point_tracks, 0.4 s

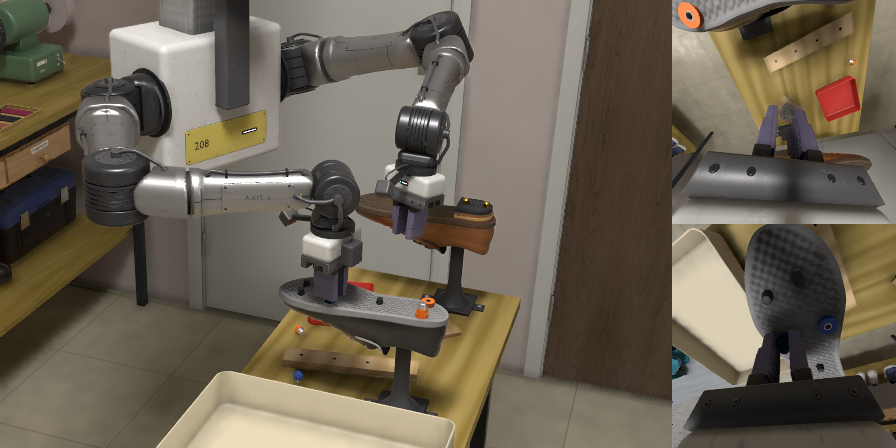R -9 103 1657, -3 91 42, 56 -33 76, 15. L 123 7 1761, -9 93 35, -72 -31 63, 18. Base. Camera 1004, 3 -91 -42
0: (331.8, 219.4, 1.607)
1: (323.4, 291.7, 1.644)
2: (335.7, 283.5, 1.671)
10: (415.8, 159.9, 1.719)
11: (398.9, 223.6, 1.773)
12: (416.0, 230.6, 1.749)
base: (0.000, 0.000, 0.000)

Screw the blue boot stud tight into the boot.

0: (331.8, 219.4, 1.607)
1: (323.8, 288.6, 1.654)
2: (335.4, 286.6, 1.661)
10: (415.7, 159.8, 1.719)
11: (398.9, 223.6, 1.773)
12: (416.0, 230.6, 1.749)
